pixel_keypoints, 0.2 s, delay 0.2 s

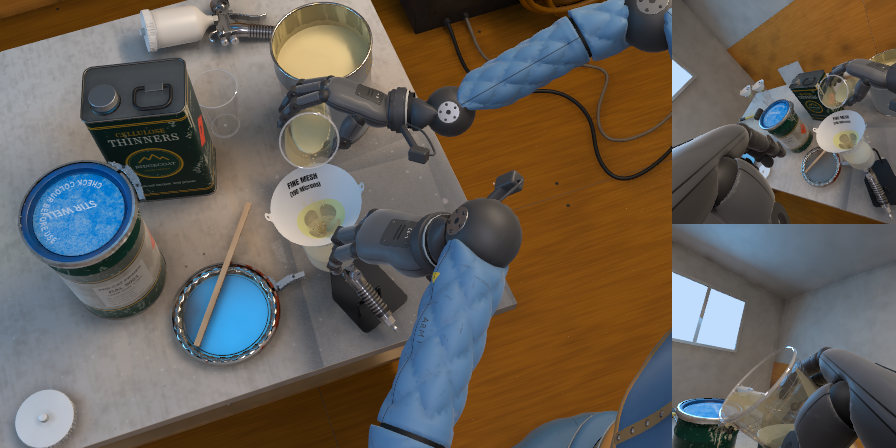R -52 -133 1335, -74 46 49, -64 -68 -34, 50, tips 16 11 123, 26 77 124, 6 76 125, -15 79 121. L 69 46 1076, 7 46 89, 89 38 -26, 96, tips 17 13 122, 29 -106 123, 6 -107 125, -18 -107 121. Camera 1482, -6 -45 -89

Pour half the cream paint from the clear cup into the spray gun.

R525299500476384498452343502t501519498i499489498m500490498r500498500 L556487500602585500514529500
